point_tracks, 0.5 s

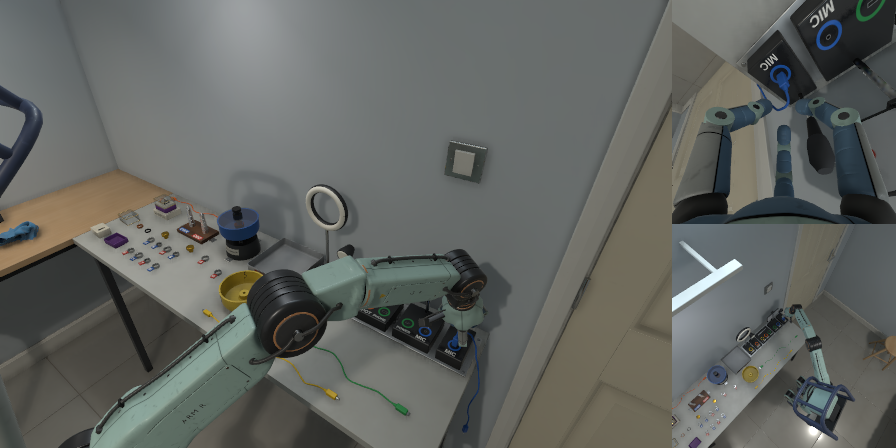R 307 249 897, 27 61 74, 19 -79 58, 32, tips 0 -24 147, 21 12 147, -21 12 147. Base. Camera 818, -1 -84 -54
0: (461.0, 304.1, 0.808)
1: (462.2, 336.8, 0.882)
2: (462.1, 316.3, 0.912)
3: (0.000, -0.024, 0.147)
4: (0.021, 0.012, 0.147)
5: (-0.021, 0.012, 0.147)
base: (0.000, 0.000, 0.000)

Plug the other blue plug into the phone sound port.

0: (462.3, 303.9, 0.806)
1: (464.9, 336.1, 0.880)
2: (463.6, 315.5, 0.910)
